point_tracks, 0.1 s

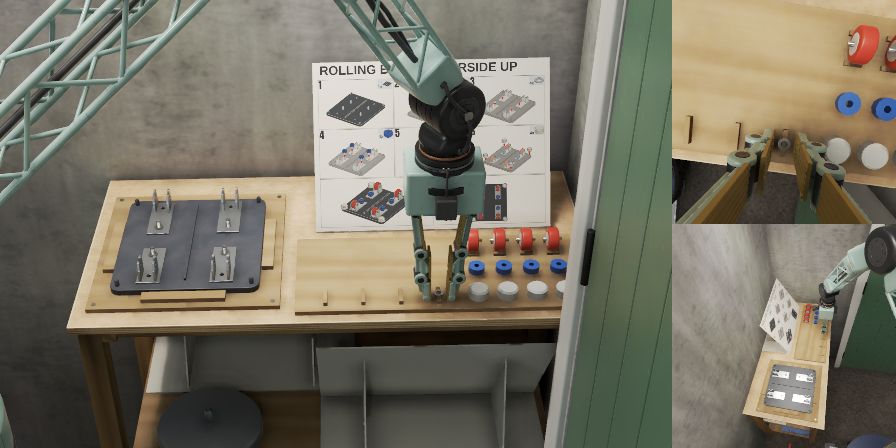R 168 98 1767, 2 81 58, 100 -2 0, 26. Base. Camera 1145, -2 -81 -58
0: (440.5, 223.2, 1.698)
1: (423.7, 283.4, 1.767)
2: (452.0, 282.7, 1.767)
base: (0.000, 0.000, 0.000)

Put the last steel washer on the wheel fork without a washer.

0: (440.4, 223.2, 1.698)
1: (428.0, 283.3, 1.767)
2: (447.7, 282.8, 1.767)
